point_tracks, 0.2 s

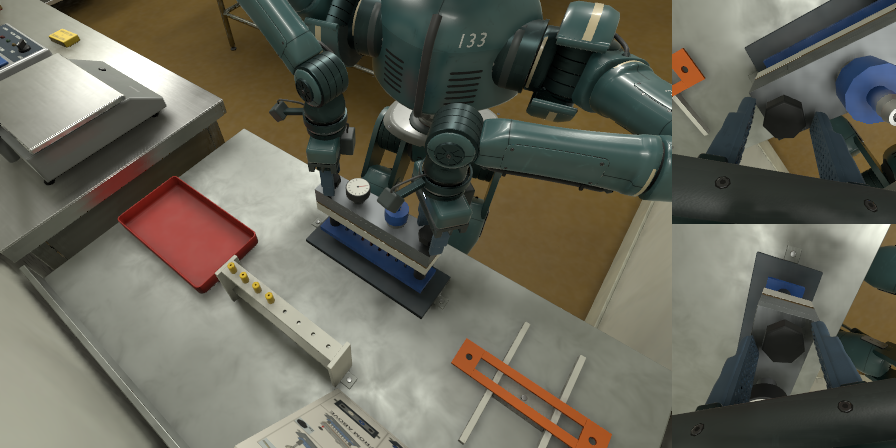R -8 -86 728, 6 58 81, 17 -81 56, 48. L 155 16 643, 5 59 81, -20 -79 59, 49. Base. Camera 730, -6 -59 -81
0: (325.3, 126.9, 0.630)
1: (327.2, 191.0, 0.709)
2: (333.5, 163.8, 0.747)
10: (441.1, 183.8, 0.546)
11: (422.2, 216.1, 0.663)
12: (436.4, 249.9, 0.622)
base: (0.000, 0.000, 0.000)

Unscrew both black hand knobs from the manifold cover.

0: (325.3, 127.0, 0.630)
1: (329.2, 182.8, 0.720)
2: (331.7, 171.5, 0.736)
10: (441.1, 183.8, 0.546)
11: (426.1, 225.5, 0.651)
12: (432.1, 239.8, 0.634)
